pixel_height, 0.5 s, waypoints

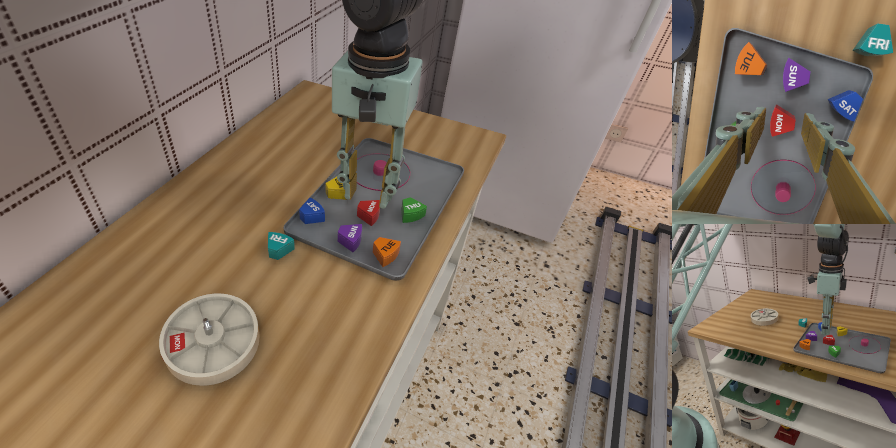R 65 524 643, 0 100 1, -93 0 36, 54. Camera 611, 1 69 72, 100 -1 0

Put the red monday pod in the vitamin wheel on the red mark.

R366199057500499500500
